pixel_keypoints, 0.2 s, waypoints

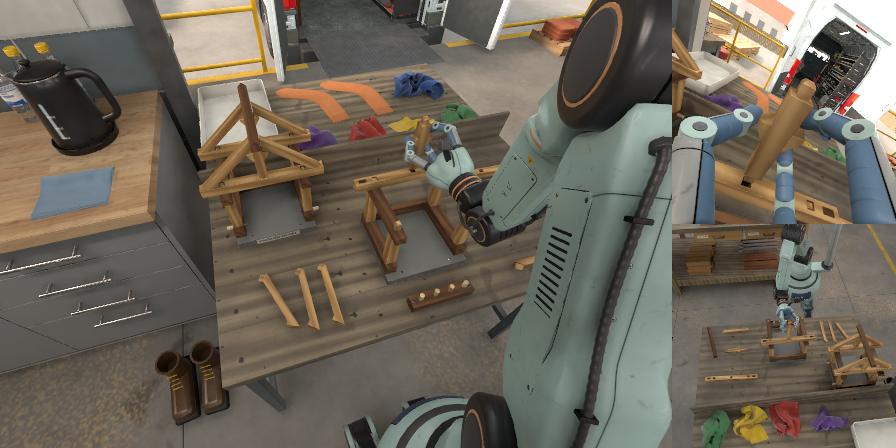R 195 -191 690, -34 -74 57, 94 -25 23, 38, tips 0 -32 147, 19 12 145, -22 14 145. Base. Head -17 53. Camera 1526, 0 -61 -80

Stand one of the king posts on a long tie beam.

R615425505577376507593371502t500517495i501490498m504486496
